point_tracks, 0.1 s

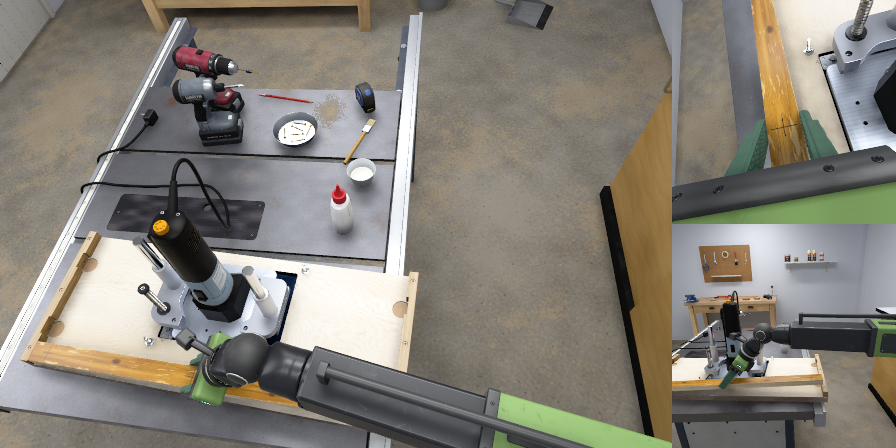R -271 290 904, -54 36 76, 19 -83 53, 41. Camera 955, -11 -54 -83
0: (214.2, 368.3, 0.813)
1: (186.2, 392.4, 0.888)
2: (197.5, 360.5, 0.920)

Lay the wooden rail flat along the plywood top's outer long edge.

0: (214.6, 369.0, 0.816)
1: (190.4, 382.2, 0.902)
2: (194.2, 371.3, 0.913)
